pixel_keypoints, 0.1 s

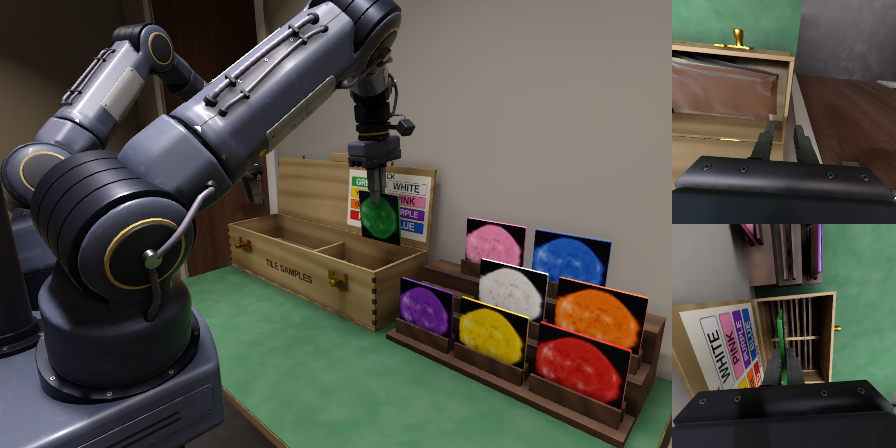R 88 -56 855, 9 95 31, -72 28 -63, 6. L -239 -74 1193, 18 90 38, -69 -16 71, 28. Base. Camera 412, -3 -97 -25

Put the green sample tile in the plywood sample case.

R522373542531454539524458545 L407402500413459500422462500 B500500500
